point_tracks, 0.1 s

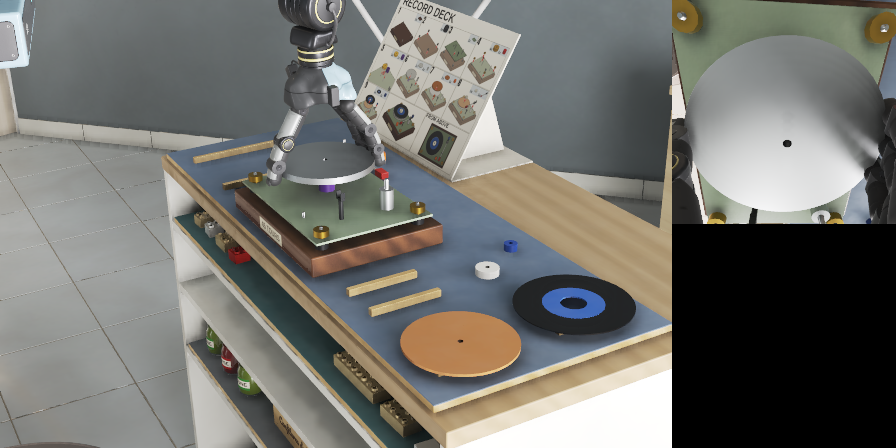R -21 -107 1817, 6 89 45, 89 -25 38, 152, tips 0 -93 175, 30 91 177, 0 96 175, -30 90 178. Base. Camera 795, -4 -90 -42
0: (317.8, 94.2, 1.763)
1: (276.9, 172.2, 1.785)
2: (366.9, 148.9, 1.850)
3: (0.000, -0.093, 0.175)
4: (0.030, 0.091, 0.177)
5: (0.000, 0.096, 0.175)
6: (-0.030, 0.090, 0.178)
base: (0.000, 0.000, 0.000)

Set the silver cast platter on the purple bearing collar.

0: (317.3, 94.4, 1.763)
1: (276.9, 172.3, 1.785)
2: (366.1, 149.2, 1.849)
3: (0.000, -0.064, 0.184)
4: (0.030, 0.069, 0.184)
5: (0.000, 0.081, 0.181)
6: (-0.030, 0.073, 0.183)
